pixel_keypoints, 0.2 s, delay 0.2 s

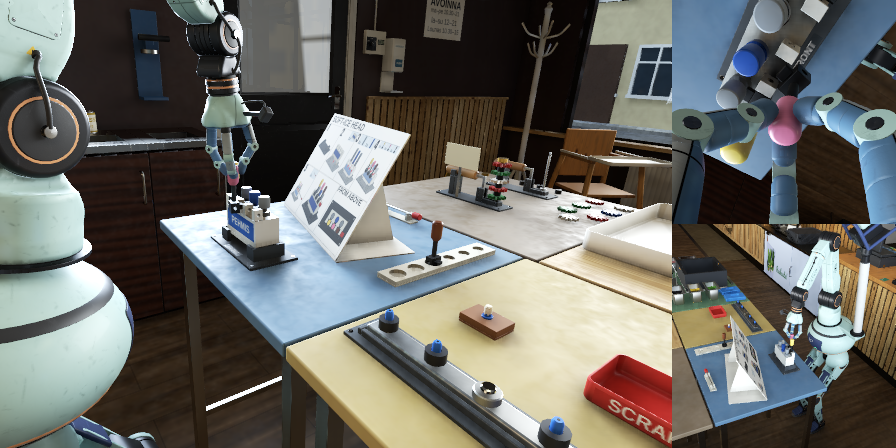R -207 -111 885, 3 90 43, -80 28 -53, 15, tips 0 -13 145, 13 8 146, -15 9 146. Base. Camera 378, 4 -94 -33

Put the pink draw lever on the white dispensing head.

R394328507406416502396418511t499520488i472485479m530484478
